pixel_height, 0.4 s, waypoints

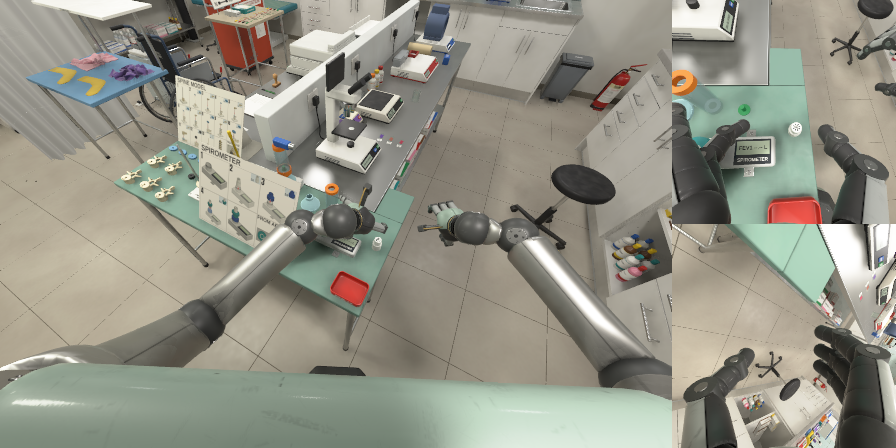R 335 621 460, 12 77 63, -19 -61 77, 69, tips 0 -44 145, 23 43 147, 0 43 147, -23 43 147. L 96 574 441, 39 71 58, 83 0 -56, 80, tips 0 50 145, 23 -102 129, 0 -48 147, -23 -102 129. Base. Camera 761, 0 81 59, 100 0 0

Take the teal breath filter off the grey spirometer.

R440222140500500500501t500500500i500500500m500500500r500500500 L368218187500500500501t500500500i500499499m500499499r500499499 B500382636
